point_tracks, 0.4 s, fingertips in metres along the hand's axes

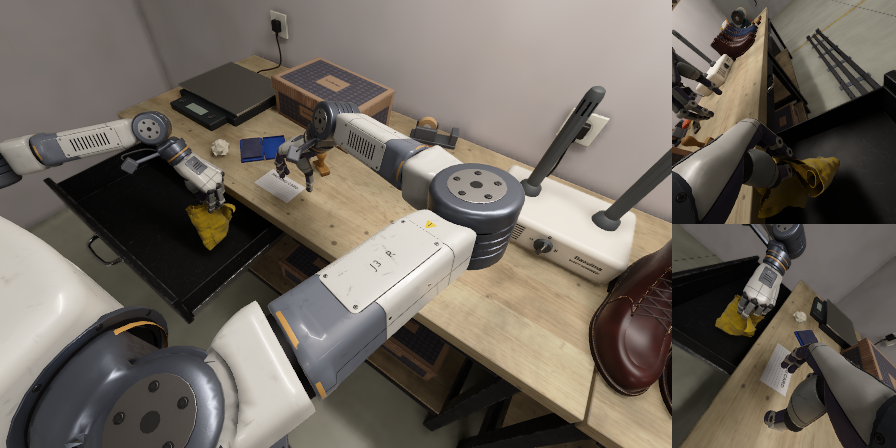R -97 -108 756, -3 64 77, -79 -48 37, 67, tips 15 6 125, 21 88 126, 4 88 125, -9 33 67, -20 35 61. L -323 -46 807, -3 64 77, -92 -32 23, 0, tips 15 -37 125, 25 -49 125, 7 -50 127, -10 -43 56, -22 -42 51. Base. Camera 1510, 3 -64 -77
0: (291.4, 136.7, 0.664)
1: (308.8, 186.5, 0.740)
2: (282.1, 171.0, 0.772)
3 thumb: (0.015, 0.006, 0.125)
4 index: (0.021, 0.088, 0.126)
5 middle: (0.004, 0.088, 0.125)
6 ring: (-0.009, 0.033, 0.067)
7 little: (-0.020, 0.035, 0.061)
10: (196.3, 169.7, 0.714)
11: (207.6, 204.1, 0.809)
12: (214.0, 206.5, 0.804)
13 thumb: (0.015, -0.037, 0.125)
14 index: (0.025, -0.049, 0.125)
15 middle: (0.007, -0.050, 0.127)
16 ring: (-0.010, -0.043, 0.056)
17 little: (-0.022, -0.042, 0.051)
base: (0.000, 0.000, 0.000)

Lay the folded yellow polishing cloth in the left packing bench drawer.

0: (291.4, 136.9, 0.664)
1: (308.8, 186.6, 0.740)
2: (282.1, 171.1, 0.772)
3 thumb: (0.015, 0.005, 0.124)
6 ring: (-0.010, 0.034, 0.067)
7 little: (-0.019, 0.035, 0.060)
10: (195.7, 180.9, 0.750)
11: (206.6, 212.5, 0.845)
12: (212.7, 214.8, 0.840)
13 thumb: (0.016, -0.052, 0.121)
14 index: (0.022, -0.043, 0.123)
15 middle: (0.005, -0.042, 0.123)
17 little: (-0.021, -0.042, 0.051)
